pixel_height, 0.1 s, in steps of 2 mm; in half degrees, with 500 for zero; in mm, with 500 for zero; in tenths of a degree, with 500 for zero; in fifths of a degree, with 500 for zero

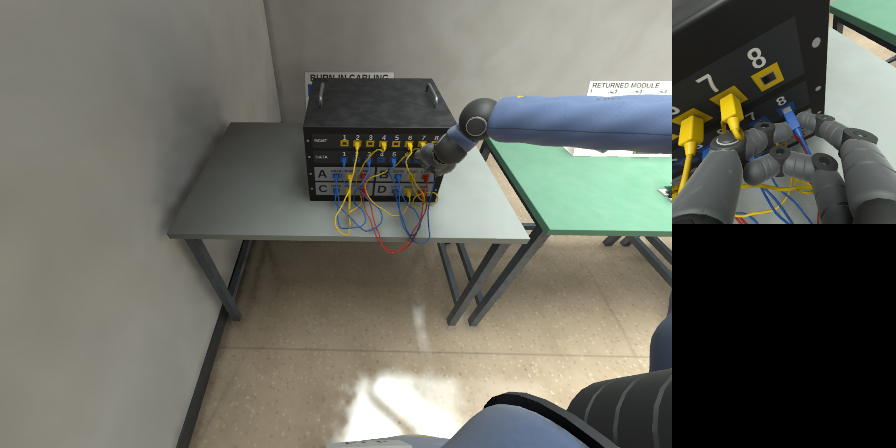R 311 568 819, 10 68 73, 85 33 -42, 0, tips 0 -1 169, 15 25 177, -15 -24 120. Base. Head -14 46. Camera 1571, 0 72 69, 100 0 0

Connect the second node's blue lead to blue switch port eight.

R427163501500500496500t500517489i500475491m500499499 B500500500 E500500
